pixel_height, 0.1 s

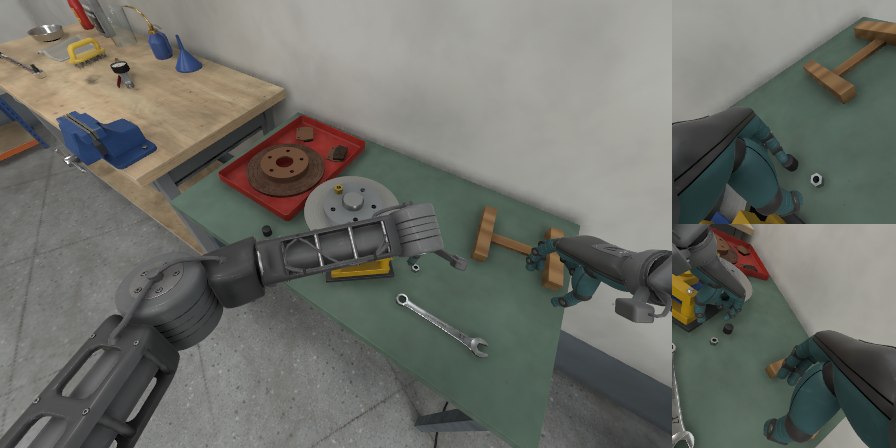R 365 436 209, 1 100 0, -9 0 100, 51, tips 15 14 124, 23 80 125, 6 80 125, -10 40 66. L 185 540 334, -1 100 -1, -47 -1 -88, 24, tips 15 -18 124, 15 -72 126, 6 -44 74, -10 -40 66. Base. Camera 624, 0 79 61, 100 0 0

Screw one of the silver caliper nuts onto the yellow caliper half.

R546281188500500500501t500500500i500501500m500501500r500500499 L418259052501511499498t501498500i500508499m500500500 B500500500
